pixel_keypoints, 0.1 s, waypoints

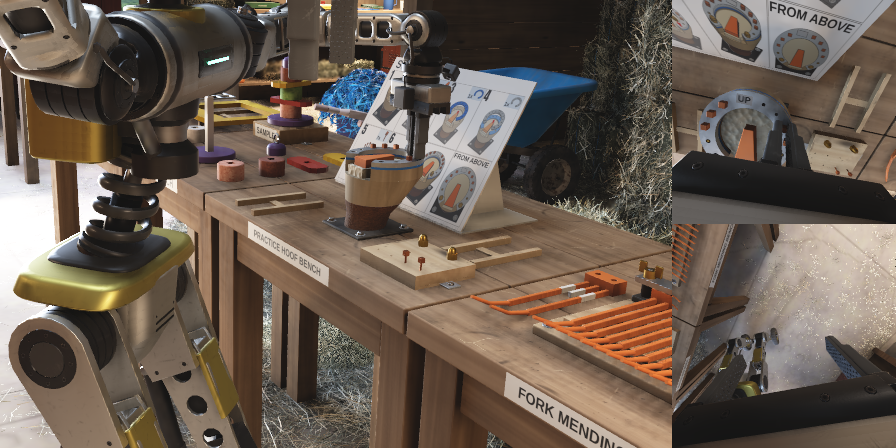R -9 -133 664, -4 95 29, -24 28 -93, 110. L 140 -128 1477, -4 95 30, 53 27 -80, 7. Base. Camera 452, 4 -96 -29

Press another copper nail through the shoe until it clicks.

R493085500 L583287500585392497572386502 B500500500
